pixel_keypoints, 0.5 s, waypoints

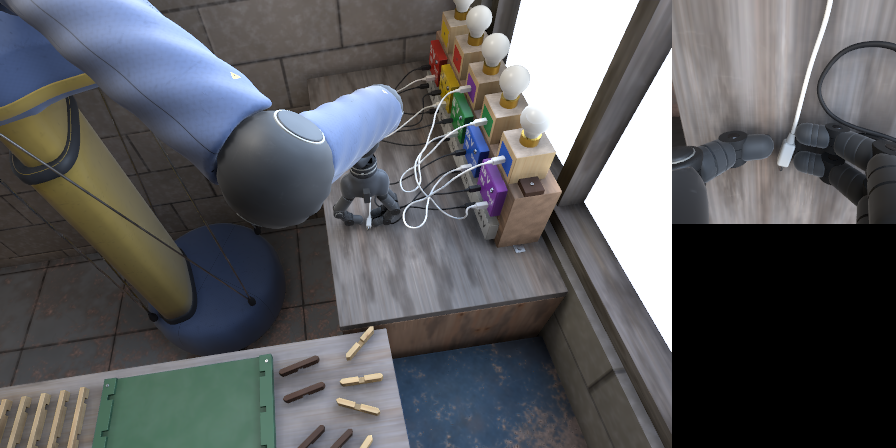R 79 -7 1109, 10 63 77, 99 -13 -3, 19, tips 0 -22 158, 15 20 159, -15 21 160. Camera 1683, -10 -58 -81

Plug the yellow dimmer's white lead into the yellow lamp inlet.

R531445501527494501538494500t500507500i500492501m500492500
